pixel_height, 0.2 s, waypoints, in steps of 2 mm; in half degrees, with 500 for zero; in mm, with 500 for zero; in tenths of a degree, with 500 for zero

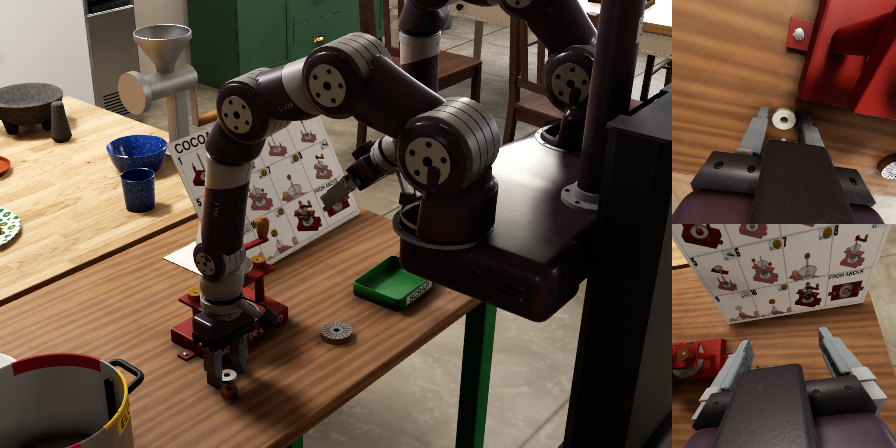R 20 746 1605, -57 70 42, 60 1 80, 94. L -178 914 1247, 0 100 0, 65 0 76, 44. Base. Camera 1786, 0 45 89, 100 0 0

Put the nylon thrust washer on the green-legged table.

R344190520 L225361446500496500503 B500500500
